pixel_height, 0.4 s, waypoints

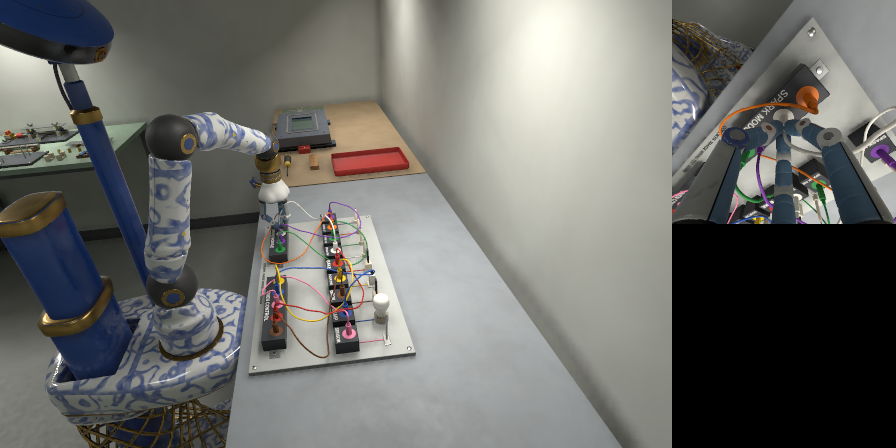R -219 619 1045, 1 100 1, 94 -1 35, 2, tips 0 -9 147, 8 4 147, -8 4 146. Base. Camera 702, -4 52 85, 100 7 0

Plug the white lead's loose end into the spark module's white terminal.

R278217103500500500578t500461500i533519500m466520500
